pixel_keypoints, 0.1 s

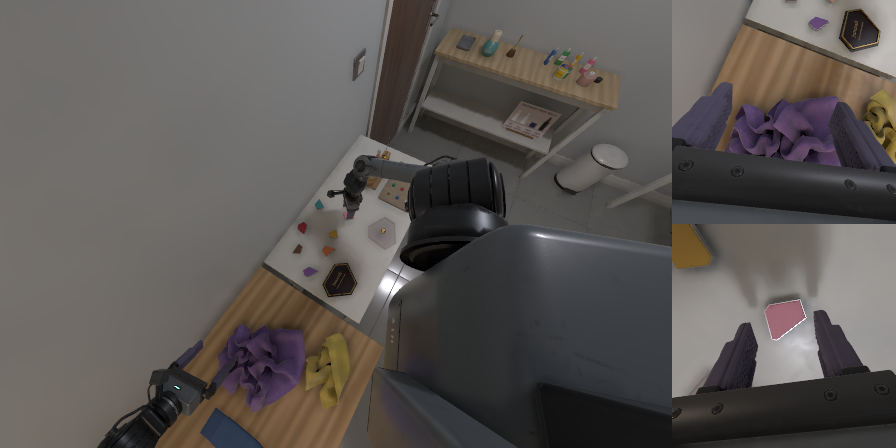R 55 -61 1026, -8 45 89, -21 -88 43, 56. L -327 353 603, 27 -30 92, 93 31 -18, 94. Base. Camera 962, 0 -42 -91

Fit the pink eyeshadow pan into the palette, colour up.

R513460516513490517509470515 L337761500396707500361681500 B500500500
